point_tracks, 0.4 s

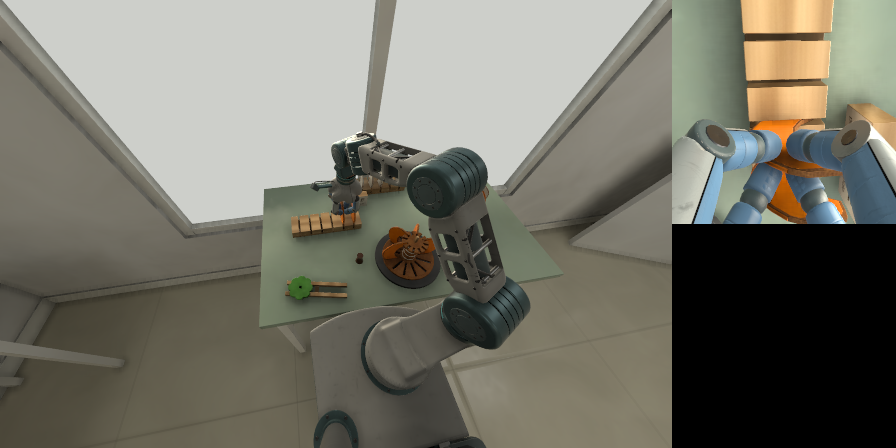R 26 -57 818, -2 51 86, 59 -69 43, 12, tips 0 -16 158, 16 0 158, 0 16 158, -16 0 158. Base. Camera 724, 0 -60 -80
0: (344.0, 185.8, 0.715)
1: (339.5, 210.2, 0.811)
2: (344.5, 204.4, 0.824)
3: (0.000, -0.016, 0.158)
4: (0.016, 0.000, 0.158)
5: (0.000, 0.016, 0.158)
6: (-0.016, 0.000, 0.158)
base: (0.000, 0.000, 0.000)

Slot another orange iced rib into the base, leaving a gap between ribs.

0: (344.4, 183.0, 0.705)
1: (340.8, 207.0, 0.804)
2: (344.0, 203.4, 0.812)
3: (0.000, -0.013, 0.155)
4: (0.008, 0.000, 0.153)
5: (0.000, 0.007, 0.153)
6: (-0.008, 0.000, 0.153)
